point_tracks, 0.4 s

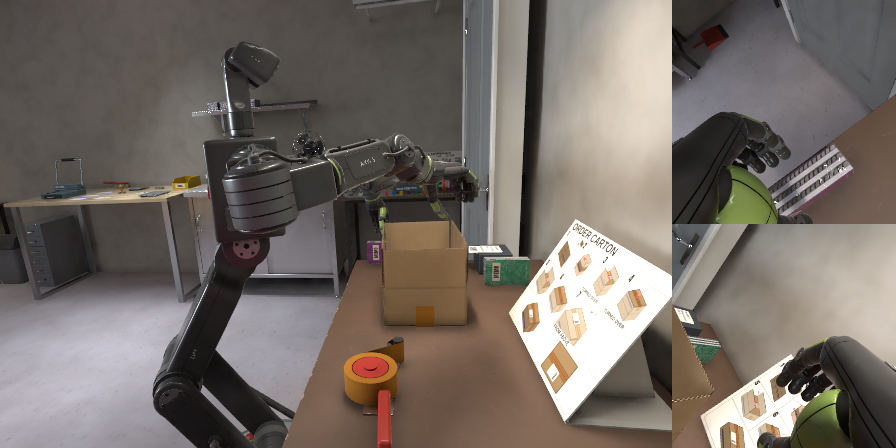R 254 -41 876, 44 77 45, 69 -61 37, 46, tips 15 16 124, 21 77 126, 4 78 125, -13 78 122, -27 79 109. L 190 32 1547, 15 99 -8, -32 -3 -95, 55, tips 15 -12 124, 21 -82 126, 4 -82 125, -12 -82 121, -27 -85 109. Base. Camera 528, -7 -97 -23
0: (433.2, 157.6, 0.821)
1: (442.2, 213.4, 0.863)
2: (460.0, 195.3, 0.888)
3: (0.015, 0.016, 0.124)
4: (0.021, 0.077, 0.126)
5: (0.004, 0.078, 0.125)
6: (-0.013, 0.078, 0.122)
7: (-0.027, 0.079, 0.109)
10: (379.4, 200.8, 1.556)
11: (382.2, 231.2, 1.511)
12: (386.2, 231.4, 1.582)
13: (0.015, -0.012, 0.124)
14: (0.021, -0.082, 0.126)
15: (0.004, -0.082, 0.125)
16: (-0.012, -0.082, 0.121)
17: (-0.027, -0.085, 0.109)
base: (0.000, 0.000, 0.000)

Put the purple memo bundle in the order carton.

0: (433.3, 157.5, 0.821)
1: (442.3, 213.3, 0.863)
2: (460.1, 195.2, 0.888)
5: (0.004, 0.079, 0.125)
7: (-0.027, 0.080, 0.109)
10: (379.2, 211.3, 1.566)
11: (382.1, 241.8, 1.518)
12: (386.1, 241.5, 1.595)
13: (0.015, -0.009, 0.124)
14: (0.021, -0.084, 0.126)
15: (0.004, -0.085, 0.125)
16: (-0.012, -0.085, 0.121)
17: (-0.027, -0.087, 0.109)
